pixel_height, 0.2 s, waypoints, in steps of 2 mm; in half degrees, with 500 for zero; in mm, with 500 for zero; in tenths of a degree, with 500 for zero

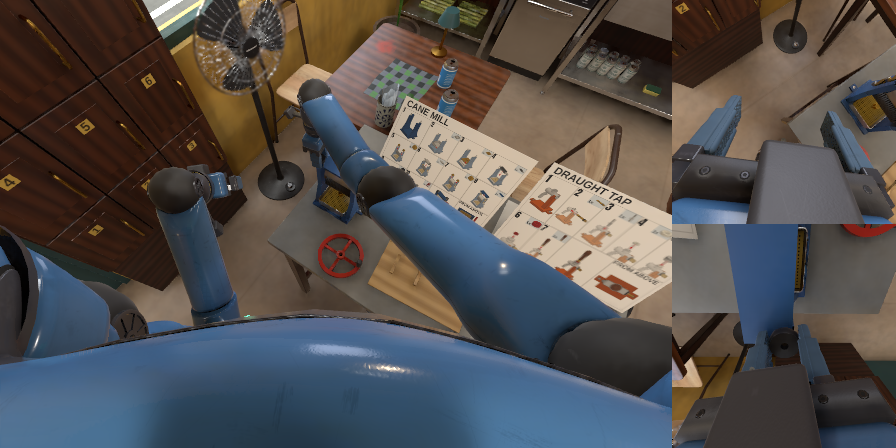R -48 694 544, 0 100 0, -39 0 -92, 33. L -284 583 374, -11 82 56, 98 0 19, 94. Base. Camera 1708, 0 90 43, 100 0 0

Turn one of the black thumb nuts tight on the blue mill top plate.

R318158507500522500507 L215186562500500500500 B500501500
